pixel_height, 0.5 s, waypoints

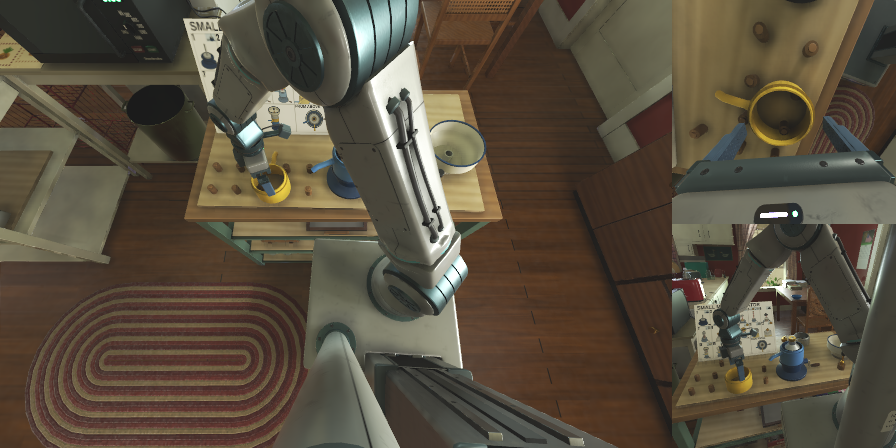R -199 579 374, 1 100 0, 35 0 -94, 110. Base. Head 3 69. Camera 678, 0 93 36, 100 0 0

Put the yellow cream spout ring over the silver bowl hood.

R268176080500500500500
